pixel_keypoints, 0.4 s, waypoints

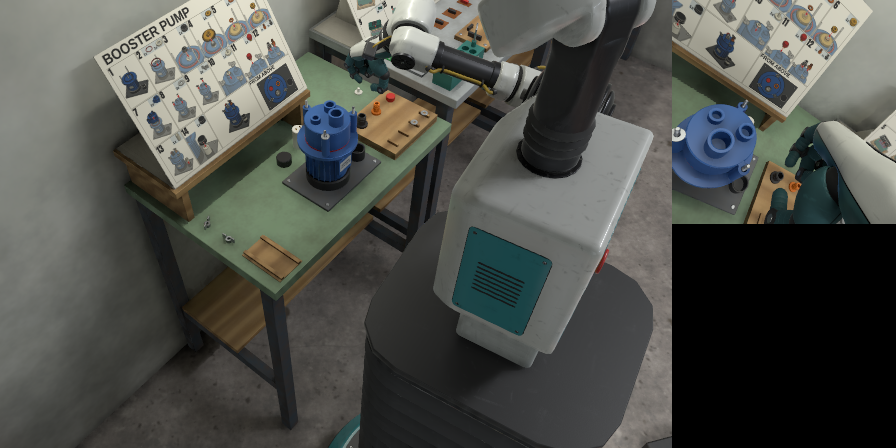R 66 -288 1376, 5 66 75, -72 -50 49, 14, tips 18 26 106, 17 68 107, 6 43 74, -10 40 66, -21 39 60. Base. Camera 1898, 0 -63 -77

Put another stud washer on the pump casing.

R562229543555301547549288544t500500500i500500500m500500499r500500500l500500500 B500500500
